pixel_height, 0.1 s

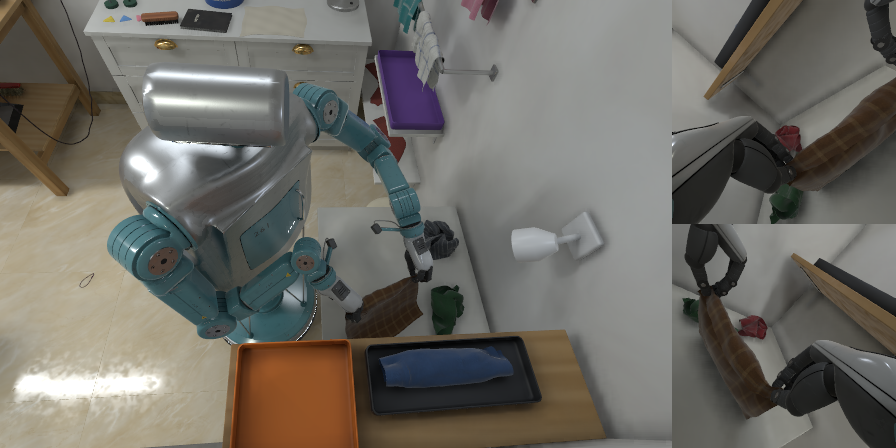R 105 904 267, 15 98 -13, 75 -20 -63, 0, tips 16 41 123, 22 54 124, 4 51 124. L 291 905 374, 10 98 -17, -49 20 85, 0, tips 15 -42 123, 20 -55 125, 5 -54 124. Base. Camera 1079, 7 86 51, 100 -8 0

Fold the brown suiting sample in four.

R349309182499497499500t501513495i499490496m500498499 L413271182499497500501t502489496i500510496m500503499
